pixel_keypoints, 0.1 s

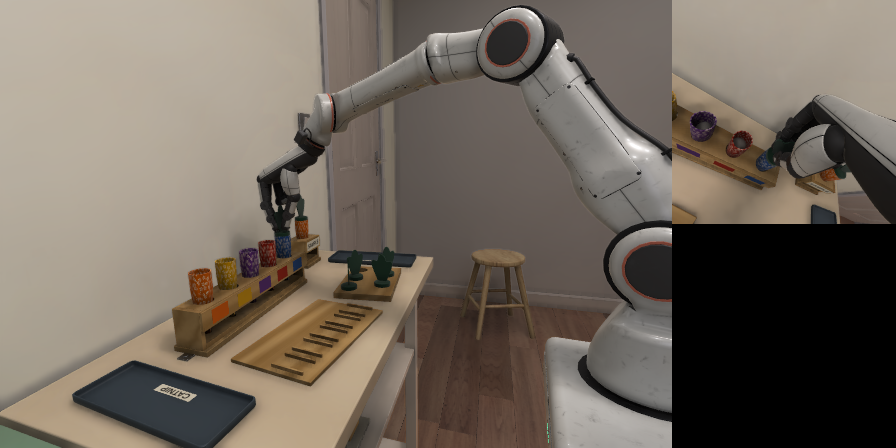R -137 -3 961, 2 98 19, -90 -6 42, 0, tips 21 56 176, 34 74 178, 9 75 177, -14 61 80, -31 59 72. Base. Camera 1103, -4 -98 -19

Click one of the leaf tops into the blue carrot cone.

R442424500t500499500i500501500m500501500r500500500l501499500
